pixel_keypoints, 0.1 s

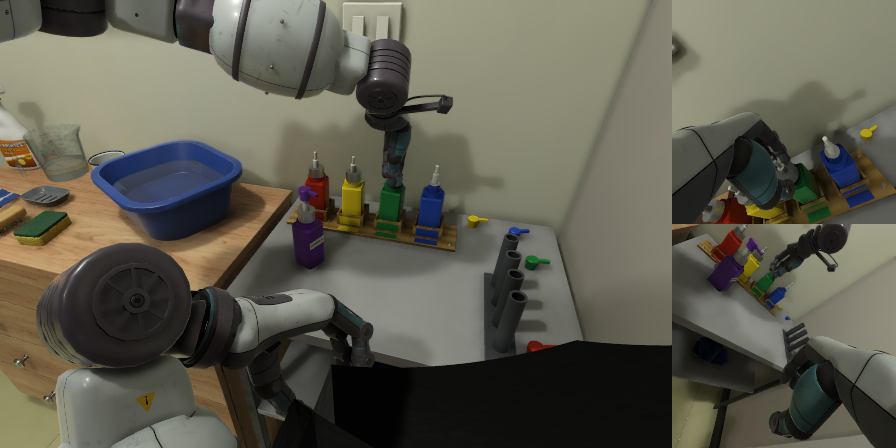R -12 186 428, 36 85 38, 68 -52 52, 50, tips 22 23 154, 30 93 155, 6 93 154. L 121 -107 800, 1 83 56, -21 55 -81, 22, tips 21 -36 153, 30 -83 155, 5 -74 153. Base. Camera 1306, -2 -82 -57

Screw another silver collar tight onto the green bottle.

R445621500466780497510708502t500500500i500499500m500500500 L560340498553427508560420488t502484496i499513497m500503499 B500500500
